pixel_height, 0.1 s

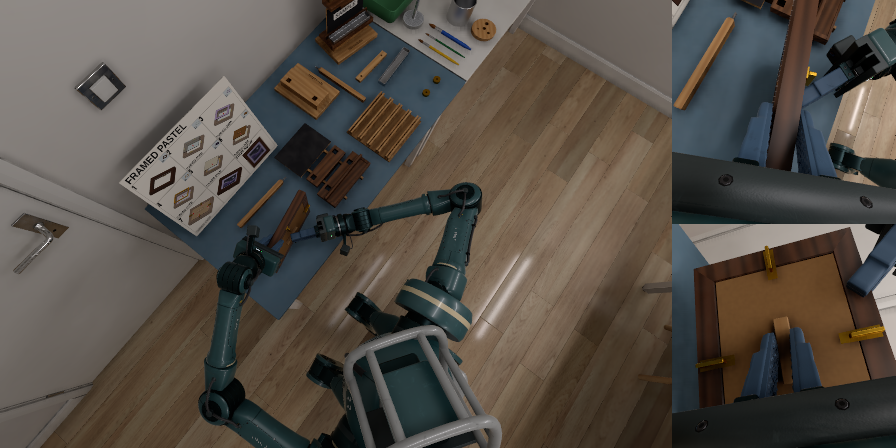R -119 1030 213, -96 0 -27, -1 -100 3, 13. L -166 946 184, 27 79 55, 90 1 -45, 23. Base. Camera 1154, 0 97 24, 100 0 0

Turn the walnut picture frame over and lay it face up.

R294236125500500501521 L274241208501500500477 B500500500
